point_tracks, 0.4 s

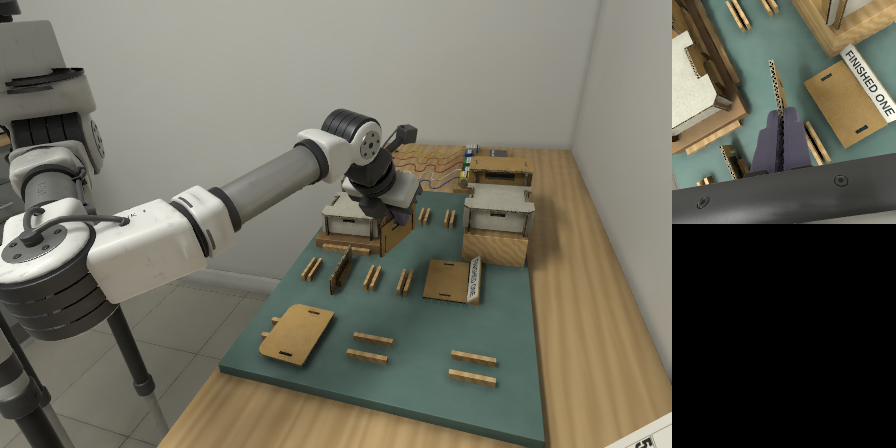R 111 -12 734, 41 46 79, 80 24 -55, 3. Base. Camera 481, -7 -88 -47
0: (375.7, 179.1, 0.639)
1: (392.7, 214.8, 0.740)
2: (404.5, 217.8, 0.727)
base: (0.000, 0.000, 0.000)

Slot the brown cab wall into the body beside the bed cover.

0: (355.7, 150.9, 0.684)
1: (385.5, 190.3, 0.773)
2: (393.2, 193.6, 0.758)
